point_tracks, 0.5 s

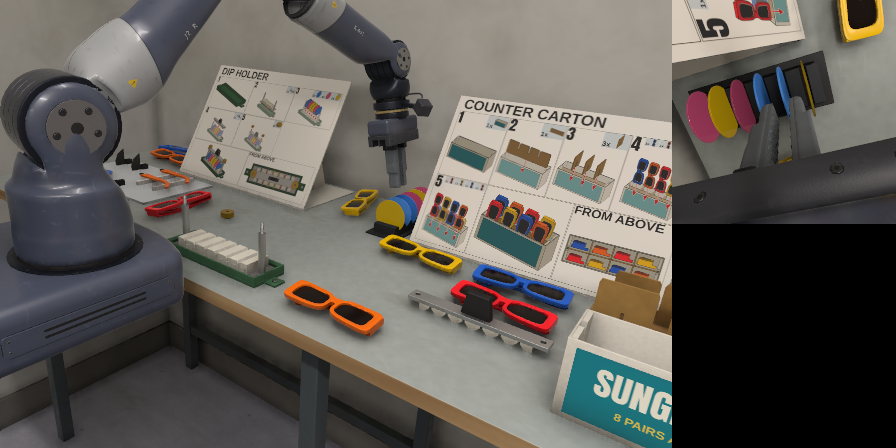R 121 -85 1036, 11 97 24, -60 26 -76, 13. Base. Camera 1180, 5 -93 -35
0: (391.4, 117.1, 1.007)
1: (401.1, 177.8, 1.048)
2: (392.5, 181.0, 1.023)
base: (0.000, 0.000, 0.000)

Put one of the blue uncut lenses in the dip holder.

0: (391.1, 125.0, 1.012)
1: (400.8, 185.1, 1.052)
2: (392.4, 188.4, 1.027)
